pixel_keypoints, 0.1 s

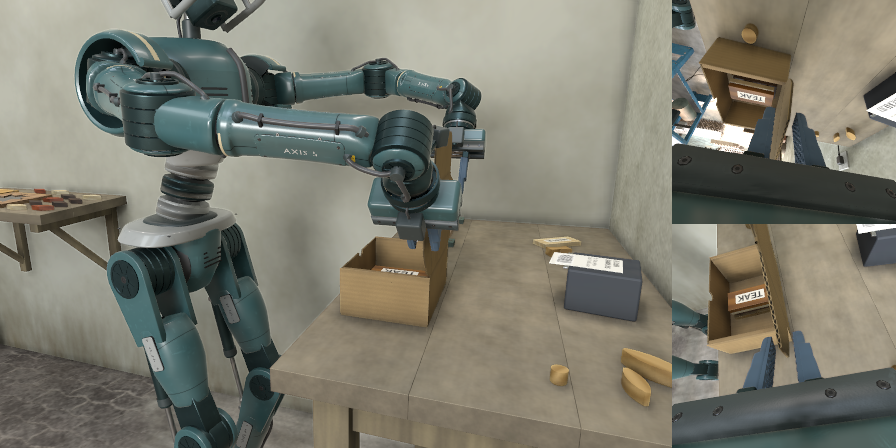R 127 24 685, 26 52 81, 93 7 -35, 22. L 236 -75 965, -17 95 -25, 93 7 -35, 22. Base. Camera 346, -1 -97 -23

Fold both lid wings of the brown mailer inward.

R575455506572523505601527505 L620367499625447499604446499 B500500500
